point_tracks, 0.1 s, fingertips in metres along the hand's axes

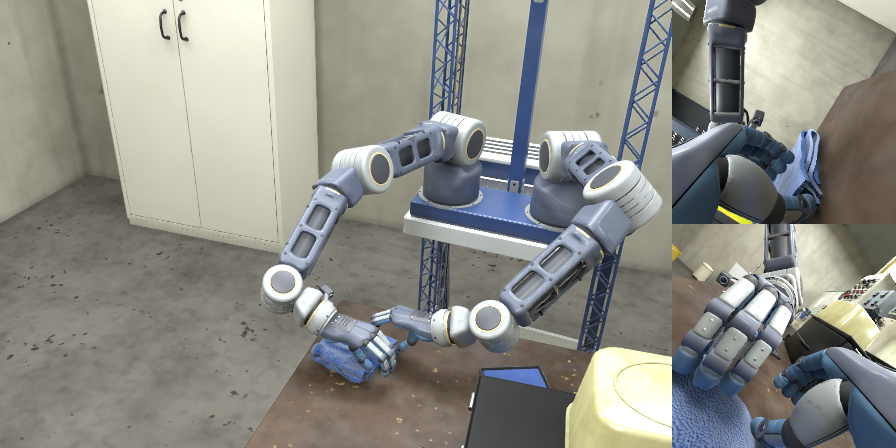R 75 248 1148, 46 84 28, 74 -20 -64, 35, tips 14 16 105, 17 63 105, 3 64 105, -11 64 102. L 91 218 1213, -56 65 51, 71 69 -10, 34, tips 12 -17 105, 18 -63 105, 3 -64 105, -11 -64 102. Camera 1618, -1 -88 -48
0: (346.3, 308.6, 1.114)
1: (365.3, 364.2, 1.165)
2: (389.9, 362.3, 1.130)
3 thumb: (0.014, 0.016, 0.105)
4 index: (0.017, 0.063, 0.105)
5 middle: (0.003, 0.064, 0.105)
6 ring: (-0.011, 0.064, 0.102)
10: (424.5, 302.0, 1.152)
11: (394.4, 350.3, 1.210)
12: (373.4, 329.6, 1.216)
13 thumb: (0.012, -0.017, 0.105)
14 index: (0.018, -0.063, 0.105)
15 middle: (0.003, -0.064, 0.105)
16 ring: (-0.011, -0.064, 0.102)

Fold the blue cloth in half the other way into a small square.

0: (346.2, 309.1, 1.113)
1: (365.0, 364.8, 1.165)
2: (390.2, 362.9, 1.129)
3 thumb: (0.012, 0.014, 0.105)
5 middle: (0.003, 0.063, 0.105)
10: (424.4, 302.9, 1.153)
11: (395.3, 352.1, 1.211)
12: (372.3, 329.3, 1.217)
13 thumb: (0.014, -0.011, 0.105)
